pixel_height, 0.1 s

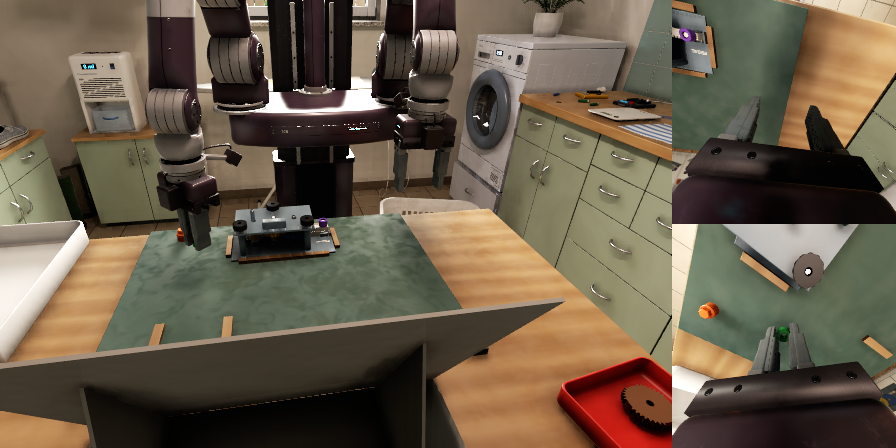R -242 371 597, -1 100 0, 81 0 -58, 18. L 156 296 683, 0 100 0, 99 0 17, 65. Base. Camera 444, 0 49 87, 100 -1 0

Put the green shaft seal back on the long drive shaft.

R216215105501462499498 L418181148500500500500 B500500500
